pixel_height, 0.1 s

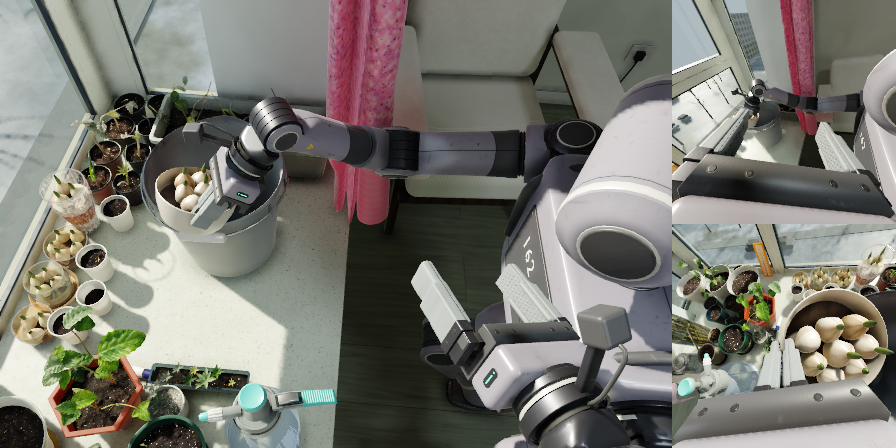R -193 688 474, -60 76 -25, -26 12 96, 6. L 144 440 234, -30 26 92, 91 36 20, 94. Camera 1060, 3 83 56, 100 -3 0

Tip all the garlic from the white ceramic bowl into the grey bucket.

R188209392479504505494 L470280620
